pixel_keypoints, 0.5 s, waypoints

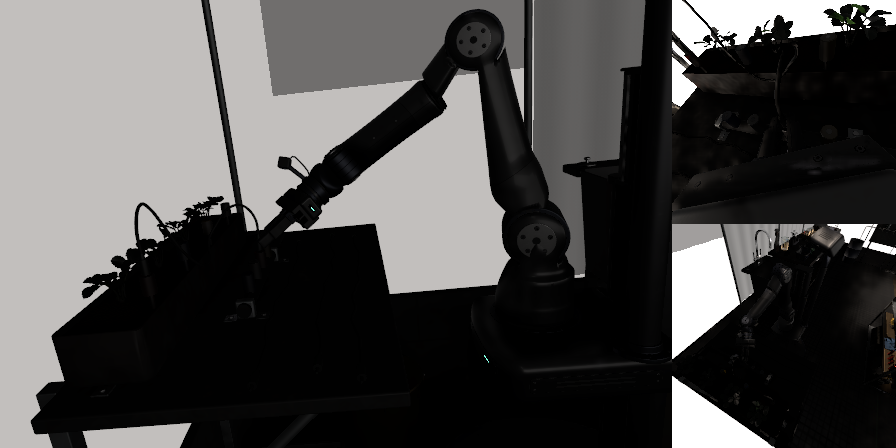R -145 31 934, -71 68 -17, -40 -20 89, 11. Base. Camera 348, -11 -96 -27

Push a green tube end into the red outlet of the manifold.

R470477504430542512427538501 B500500500
